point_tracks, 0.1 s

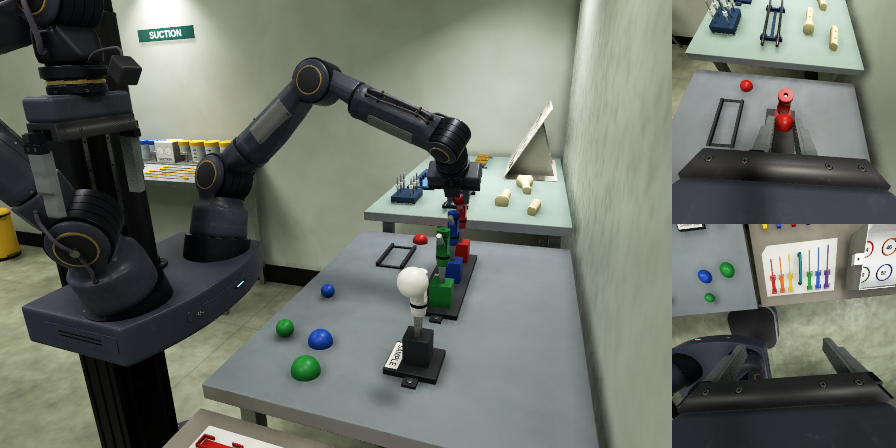R -295 -37 585, 4 95 31, -39 30 -87, 110. L 289 -62 1108, 30 46 84, 92 8 -38, 26. Base. Camera 1294, -4 -95 -31
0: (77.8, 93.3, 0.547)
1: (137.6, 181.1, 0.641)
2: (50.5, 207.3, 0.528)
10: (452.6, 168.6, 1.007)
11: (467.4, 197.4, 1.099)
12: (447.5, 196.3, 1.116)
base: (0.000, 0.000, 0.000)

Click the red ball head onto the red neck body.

0: (77.7, 93.4, 0.547)
1: (137.6, 181.2, 0.641)
2: (50.5, 207.4, 0.528)
10: (452.7, 170.1, 1.012)
11: (461.8, 198.4, 1.108)
12: (453.2, 197.9, 1.116)
